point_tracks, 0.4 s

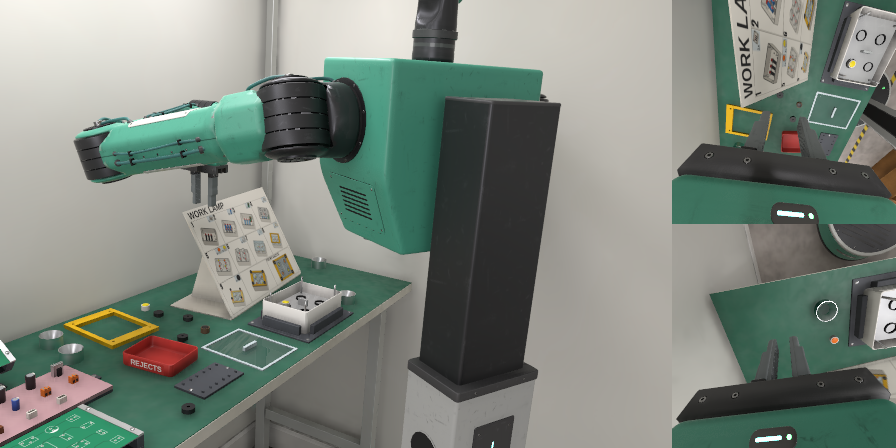R 98 31 1765, -6 97 25, -49 19 -85, 16. L -327 -59 1503, -5 97 24, 87 17 -46, 38. Base. Camera 635, 6 -97 -24
0: (371.5, 193.3, 1.735)
1: (371.2, 232.4, 1.780)
2: (365.7, 234.9, 1.749)
10: (203.3, 150.9, 1.473)
11: (212.4, 200.8, 1.489)
12: (194.3, 197.3, 1.516)
base: (0.000, 0.000, 0.000)

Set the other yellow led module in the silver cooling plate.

0: (371.3, 193.3, 1.735)
1: (371.1, 232.4, 1.780)
2: (365.6, 234.9, 1.749)
10: (157.5, 148.0, 1.480)
11: (166.9, 197.8, 1.496)
12: (149.5, 194.3, 1.523)
